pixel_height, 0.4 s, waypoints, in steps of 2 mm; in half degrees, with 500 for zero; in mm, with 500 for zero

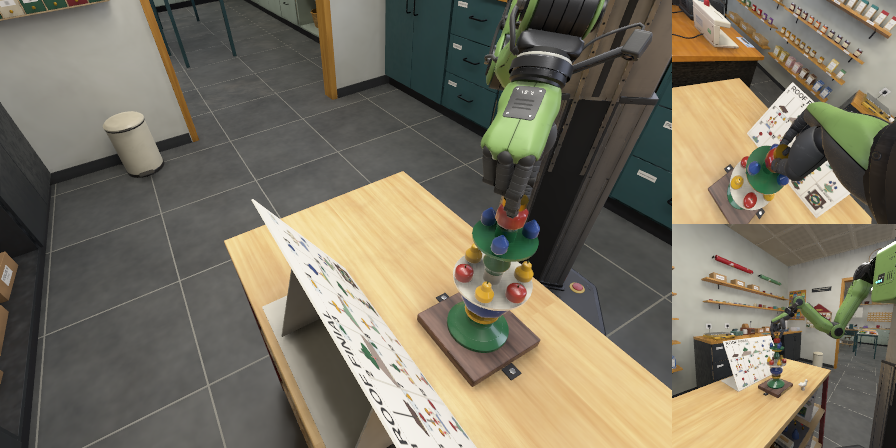R 206 321 377, 8 99 -7, -63 0 -78, 11, tips 17 29 124, 17 65 125, 6 45 62, -10 43 56. Camera 1403, -5 67 74, 100 8 0

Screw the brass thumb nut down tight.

R509196541495513494489t505538481i505461480m500500500r500500500
